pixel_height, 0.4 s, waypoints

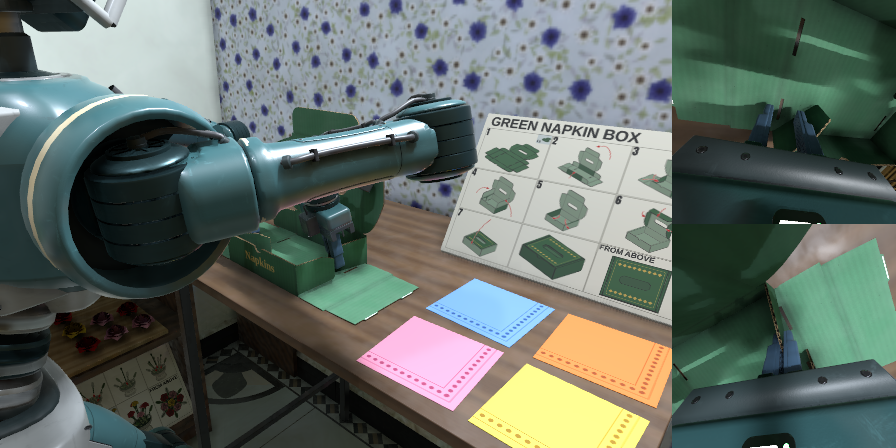R -3 394 814, 20 97 12, 50 0 -87, 2. L -182 389 904, 12 99 -11, 70 -16 -70, 30. Base. Camera 421, 0 37 93, 100 1 0

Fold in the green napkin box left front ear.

R336262022498500501498 L245249029500500499501
